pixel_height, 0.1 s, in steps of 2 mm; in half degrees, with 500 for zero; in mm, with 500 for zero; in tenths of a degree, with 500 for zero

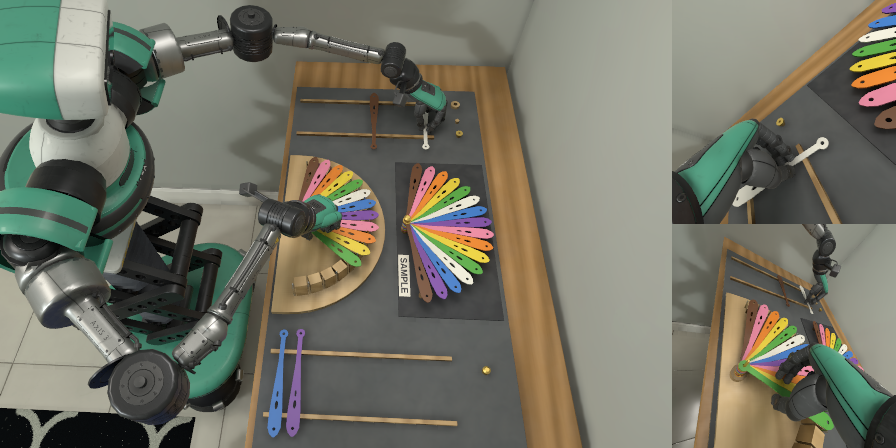R -52 892 538, -3 100 1, 61 1 79, 21, tips 15 29 125, 24 64 125, 6 65 125, -10 40 66, -21 39 59. L 232 942 881, 1 100 0, -100 1 8, 1, tips 15 -36 126, 24 -52 125, 6 -53 126, -10 -40 66, -22 -39 59. Base. Camera 1768, -1 85 53, 100 1 0

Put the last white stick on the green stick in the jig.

R314227442500501500499t500501500i500500500m500500501r500500500l500500499 L426126411500500500499t501491497i499504499m500504498r500500497l501499498 B500500500
